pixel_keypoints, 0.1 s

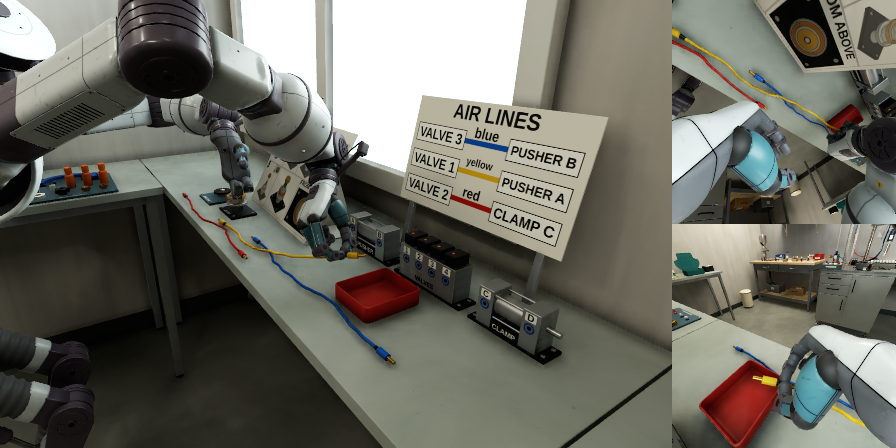R 10 70 873, 42 91 -1, -64 29 -71, 0, tips 26 45 134, 29 64 136, 9 56 78. L -206 -111 986, 33 32 -89, -1 -94 -35, 25, tips 21 -35 153, 30 -81 155, 6 -81 155. Camera 1320, 0 -93 -37

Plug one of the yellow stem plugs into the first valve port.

R484472484519544502514552493t501516491i502485489m500500500 L401409498406410498408439498i500500500m500500500
